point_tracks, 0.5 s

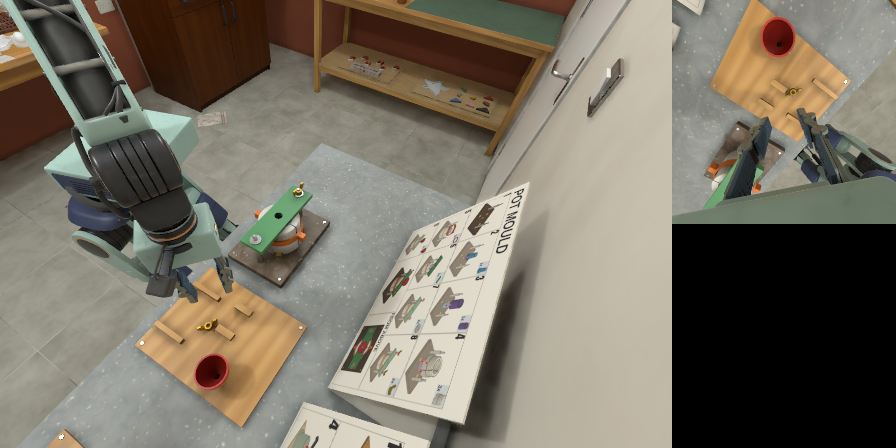R -226 112 550, -6 61 79, -93 24 -26, 48. Base. Camera 1482, 6 -61 -79
0: (186.1, 249.2, 0.455)
1: (227.0, 280.4, 0.559)
2: (187.2, 291.5, 0.541)
base: (0.000, 0.000, 0.000)

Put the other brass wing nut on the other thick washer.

0: (177.3, 282.9, 0.472)
1: (217.7, 304.8, 0.578)
2: (180.1, 322.5, 0.554)
